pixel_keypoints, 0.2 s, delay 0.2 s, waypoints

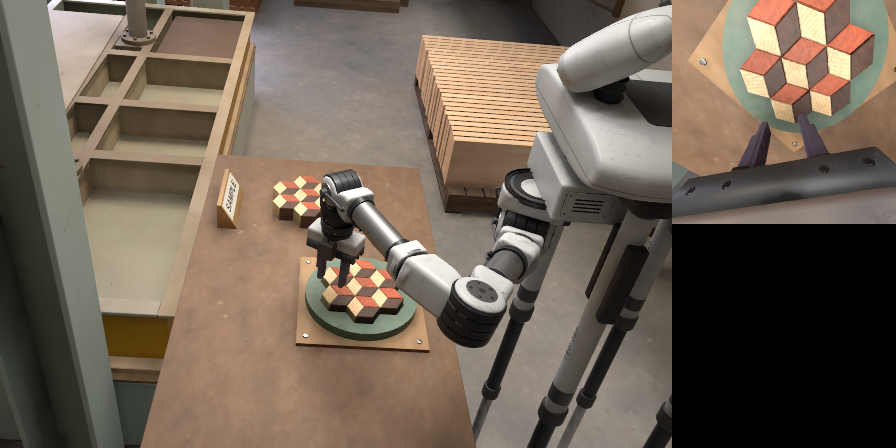R -9 111 1394, -9 80 59, 87 35 -35, 40. Base. Camera 1020, 9 -80 -59

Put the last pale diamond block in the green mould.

R504463466482525471515546465 B500500500
